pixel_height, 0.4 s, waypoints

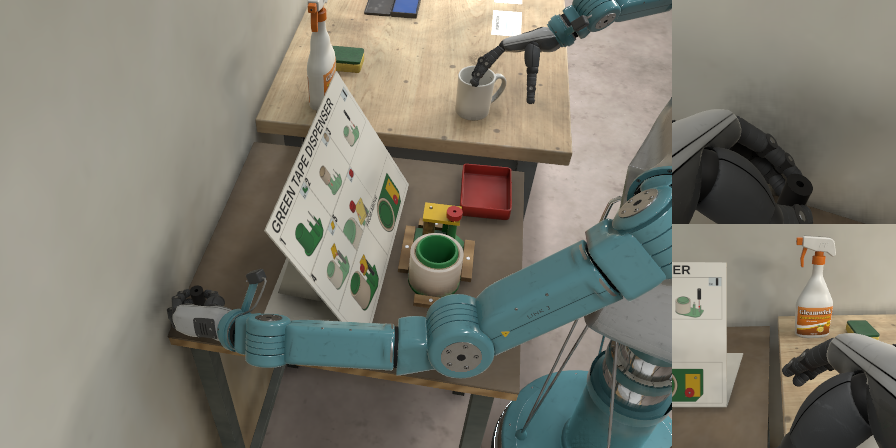R 308 796 1121, -36 77 -53, -83 0 56, 96, tips 15 -12 123, 23 106 124, 6 106 125. L -267 932 720, -20 50 84, 97 0 23, 19, tips 15 -28 124, 24 -62 125, 6 -62 125. Base. Camera 989, -2 72 69, 100 3 0

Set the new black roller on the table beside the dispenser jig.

Rt500500500i500500500m499500500 L196296058500500500483t501487497i499504498m500505498 B500500500
